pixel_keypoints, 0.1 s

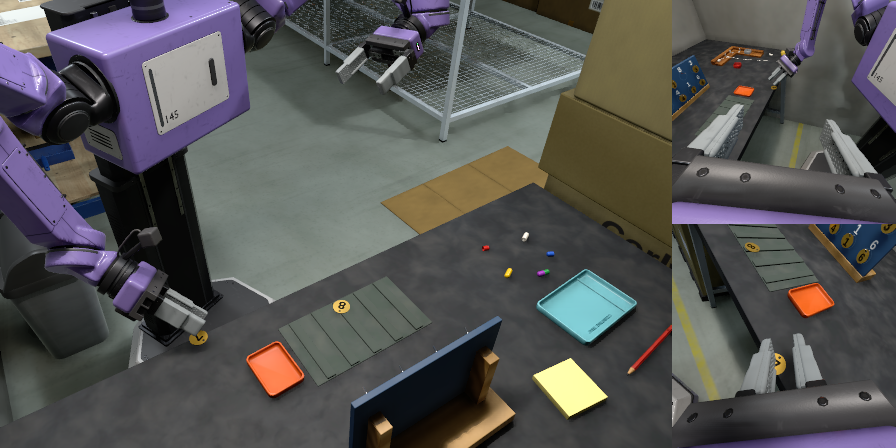R -226 156 835, 80 55 25, 14 24 -96, 24. L 50 -268 958, -64 72 -28, -69 -36 63, 94. Camera 1554, 1 -76 -65

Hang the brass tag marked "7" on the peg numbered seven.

R288586512358631507357640507 L564223500
